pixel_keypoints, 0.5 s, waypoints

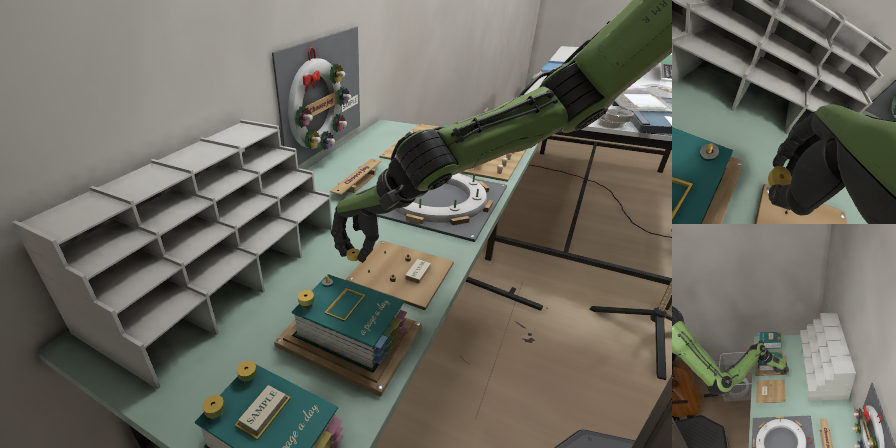R 33 48 756, -4 87 48, -75 -34 56, 17, tips 15 31 124, 24 64 125, 5 63 125, -10 42 56. Base. Camera 518, -5 -85 -53

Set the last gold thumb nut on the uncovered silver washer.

R496449411500554421488547410t501512497i499494498m500494498r500502499 B500500500
